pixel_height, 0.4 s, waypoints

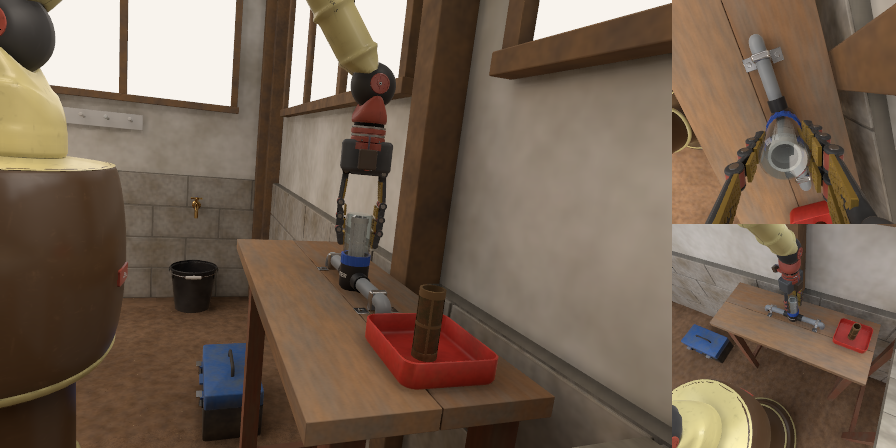R 58 163 828, 1 100 0, 100 -1 2, 50. Camera 270, 2 17 98, 100 -10 0

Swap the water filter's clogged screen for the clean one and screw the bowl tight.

R357234106499552501483
